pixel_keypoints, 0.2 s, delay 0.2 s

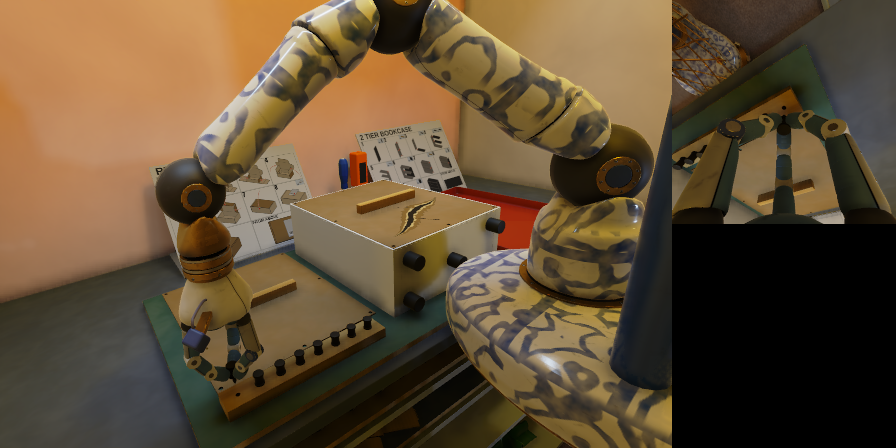R -143 197 510, 8 93 36, -90 -9 43, 7, tips 0 -11 145, 10 5 145, -10 6 145. Base. Camera 434, -7 -93 -35

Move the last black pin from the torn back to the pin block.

R381608508402723510391717504t500511494i485491490m515491490 B500500500
